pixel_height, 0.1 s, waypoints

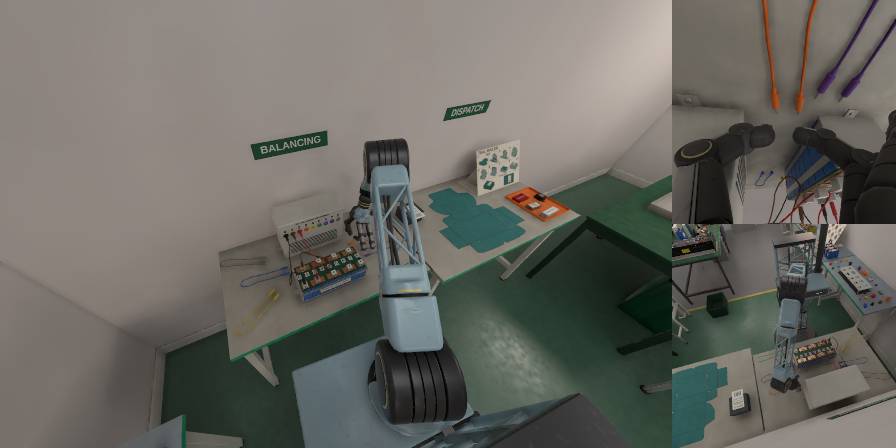R 87 888 797, -27 91 -33, 55 -13 -82, 20, tips 0 -23 158, 30 124 157, 0 20 160, -30 124 157. Camera 954, 0 71 71, 100 0 0

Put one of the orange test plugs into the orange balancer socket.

R351237049500499500499t500500500i500500500m500500500r500500500
